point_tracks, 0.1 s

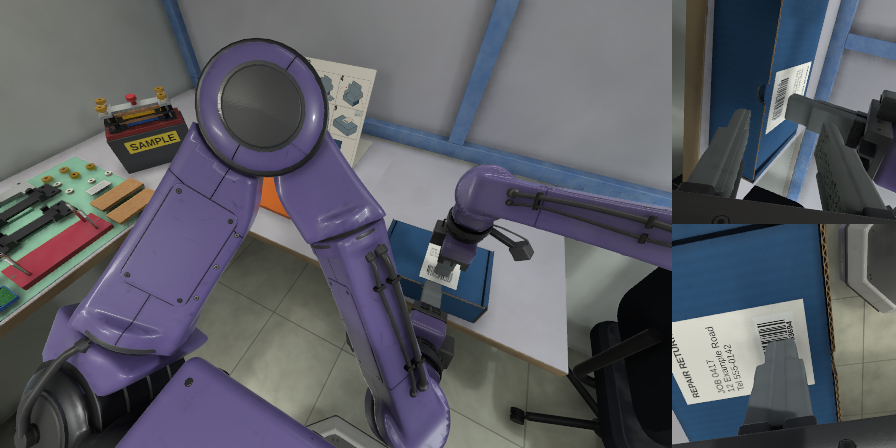R 218 91 561, 0 66 75, -42 68 -60, 0. L 161 137 489, 40 -34 85, 17 -88 -44, 50. Base. Camera 575, 0 -66 -75
0: (463.2, 229.7, 0.471)
1: (443.5, 263.9, 0.567)
2: (441.7, 271.6, 0.555)
10: (415.8, 350.6, 0.387)
11: (432.4, 285.1, 0.474)
12: (419.7, 315.2, 0.505)
base: (0.000, 0.000, 0.000)

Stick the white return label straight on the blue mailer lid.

0: (490.9, 214.6, 0.430)
1: (464.6, 254.3, 0.526)
2: (463.1, 262.3, 0.514)
10: (416.0, 351.3, 0.386)
11: (432.5, 285.5, 0.473)
12: (419.8, 315.7, 0.504)
